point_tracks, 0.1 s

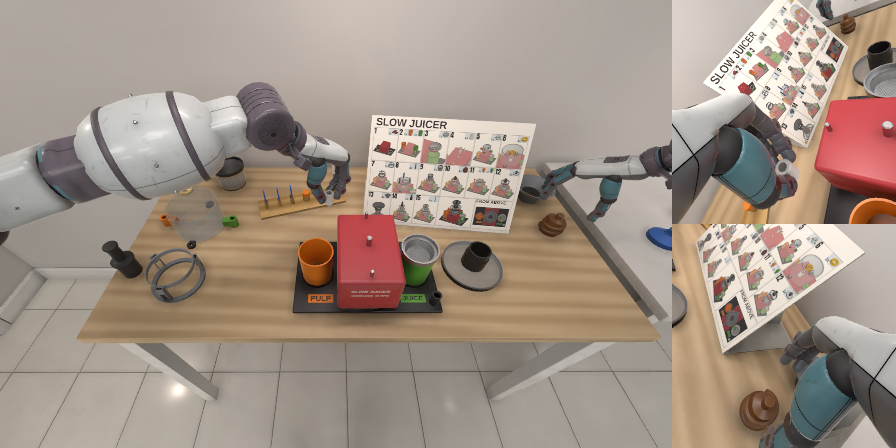R 626 -55 771, -2 67 74, -64 -57 51, 95, tips 21 0 153, 34 115 155, 9 116 155. L -18 -73 682, -1 67 75, -75 49 -44, 13, tips 21 -39 153, 34 -74 155, 9 -72 154. Base. Head 0 48. Camera 642, 0 -67 -74
0: (600.2, 165.8, 0.682)
1: (592.5, 214.5, 0.742)
2: (547.1, 191.3, 0.801)
3: (0.021, 0.000, 0.153)
4: (0.034, 0.115, 0.155)
5: (0.009, 0.116, 0.155)
10: (326.7, 148.7, 0.593)
11: (321.9, 195.3, 0.675)
12: (332.7, 189.1, 0.689)
13: (0.021, -0.039, 0.153)
14: (0.034, -0.074, 0.155)
15: (0.009, -0.072, 0.154)
base: (0.000, 0.000, 0.000)
head: (-0.001, 0.837)

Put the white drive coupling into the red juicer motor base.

0: (600.1, 165.8, 0.683)
1: (592.5, 214.6, 0.742)
2: (547.0, 191.4, 0.801)
10: (344.8, 155.8, 0.556)
11: (339.3, 203.0, 0.640)
12: (346.6, 199.3, 0.648)
13: (0.022, -0.052, 0.150)
14: (0.032, -0.066, 0.152)
15: (0.008, -0.067, 0.152)
head: (0.000, 0.836)
